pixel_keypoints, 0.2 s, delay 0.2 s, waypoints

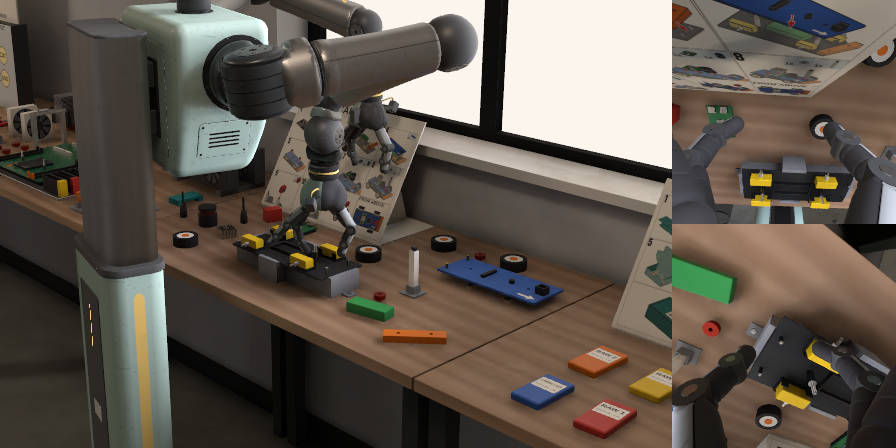R -25 47 2112, -1 95 32, -98 -7 19, 53, tips 0 -36 145, 23 103 129, 0 35 147, -23 103 129. L 75 -140 2418, 1 94 33, 68 24 -69, 75, tips 0 47 144, 23 -103 129, 0 -46 146, -23 -103 129. Base. Camera 1623, 0 -94 -33

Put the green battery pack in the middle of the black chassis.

R502462488521547496482551480t500499500i500500500m500499500r500500500 L532330500548413499516400501t500500500i500500500m500500500r500500500 B500500500
